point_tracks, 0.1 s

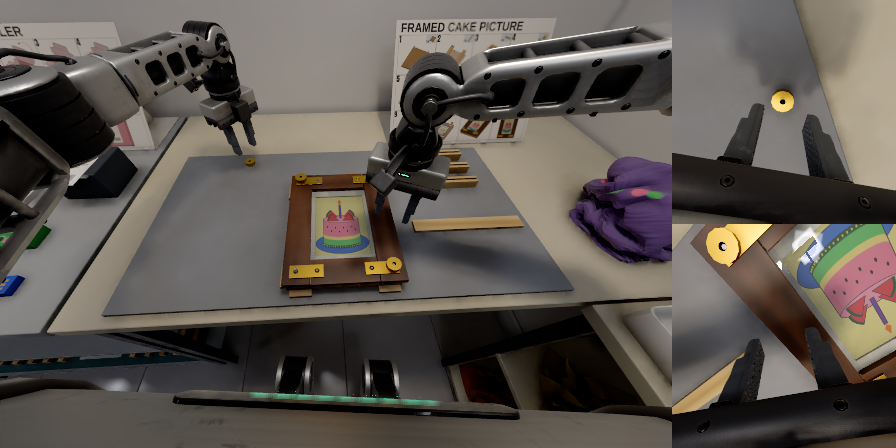R 107 -23 419, 0 61 79, -92 -31 24, 41. L -234 -202 575, 0 61 79, 54 -67 51, 38. Base. Head 2 53. Camera 407, 0 -60 -80
0: (408.9, 156.5, 0.324)
1: (408.3, 215.7, 0.412)
2: (376.3, 206.0, 0.426)
10: (225.4, 94.3, 0.479)
11: (251.9, 138.6, 0.589)
12: (234.8, 149.8, 0.560)
base: (0.000, 0.000, 0.000)
head: (0.036, 0.925)

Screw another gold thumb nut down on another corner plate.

0: (405.1, 136.2, 0.356)
1: (405.5, 193.3, 0.447)
2: (375.1, 187.7, 0.456)
10: (225.3, 94.3, 0.479)
11: (251.9, 138.6, 0.590)
12: (234.8, 149.8, 0.560)
head: (0.035, 0.923)
